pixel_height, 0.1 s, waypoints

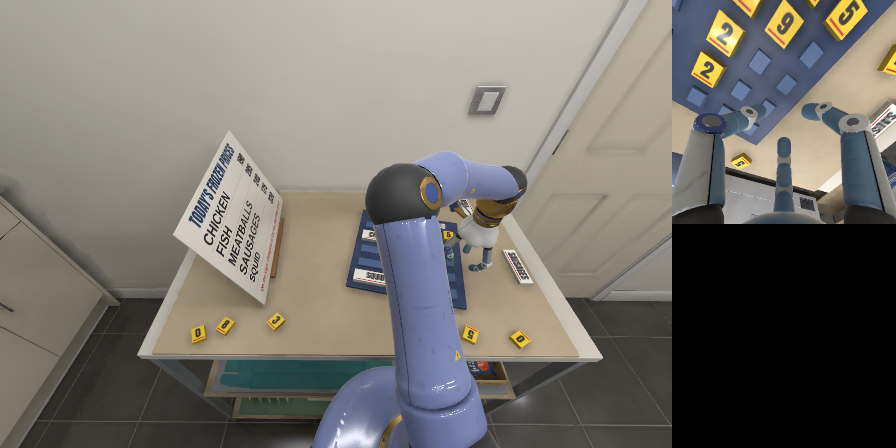R 344 592 458, 1 100 3, 100 0 -5, 47, tips 0 -32 147, 27 16 147, -27 16 146. Base. Camera 681, 0 71 70, 100 0 0

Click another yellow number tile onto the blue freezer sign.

R489281090498420498499t500500500i500500500m500500500 B500500500
